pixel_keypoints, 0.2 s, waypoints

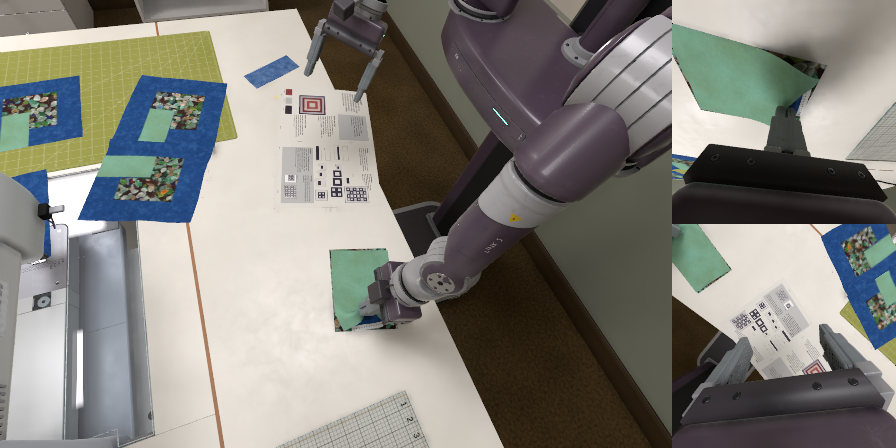R -3 -271 645, -38 67 64, -89 -45 -5, 94. L 62 161 648, -42 46 78, 10 88 -46, 2. Camera 676, 9 -48 -87

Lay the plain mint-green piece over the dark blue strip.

R524186500524307500471265500 L565603516531643511529622515
